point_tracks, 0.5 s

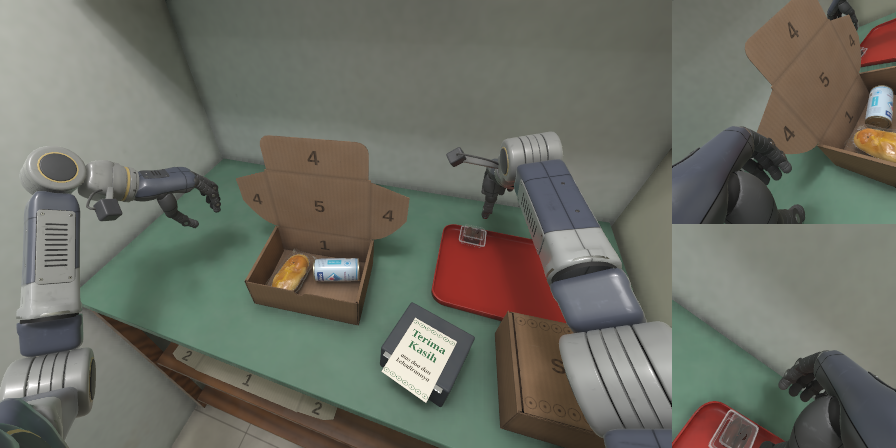R 334 -52 693, 10 65 76, 35 -73 58, 59, tips 15 10 124, 21 83 126, 4 84 126, -13 84 121, -27 86 109. L -269 -21 639, 25 57 78, -72 65 -25, 36, tips 15 -21 124, 21 -72 126, 4 -72 126, -13 -73 121, -27 -75 109. Base. Camera 1411, -6 -72 -69
0: (502.7, 155.7, 0.602)
1: (484.7, 212.3, 0.670)
2: (487.4, 187.7, 0.715)
3: (0.015, 0.010, 0.124)
4: (0.021, 0.083, 0.126)
5: (0.004, 0.084, 0.126)
6: (-0.013, 0.084, 0.121)
7: (-0.027, 0.086, 0.109)
10: (162.6, 171.5, 0.545)
11: (191.2, 221.8, 0.632)
12: (213.8, 204.2, 0.646)
13: (0.015, -0.021, 0.124)
14: (0.021, -0.072, 0.126)
15: (0.004, -0.072, 0.126)
16: (-0.013, -0.073, 0.121)
17: (-0.027, -0.075, 0.109)
base: (0.000, 0.000, 0.000)

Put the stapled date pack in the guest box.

0: (496.7, 174.0, 0.628)
1: (480.0, 229.1, 0.692)
2: (483.0, 199.9, 0.746)
3: (0.015, 0.003, 0.124)
4: (0.021, 0.091, 0.126)
5: (0.004, 0.091, 0.126)
6: (-0.013, 0.092, 0.121)
7: (-0.027, 0.093, 0.108)
10: (162.8, 171.4, 0.546)
11: (191.2, 221.8, 0.632)
12: (214.0, 204.1, 0.646)
13: (0.015, -0.022, 0.124)
14: (0.021, -0.073, 0.126)
16: (-0.013, -0.072, 0.121)
17: (-0.027, -0.074, 0.109)
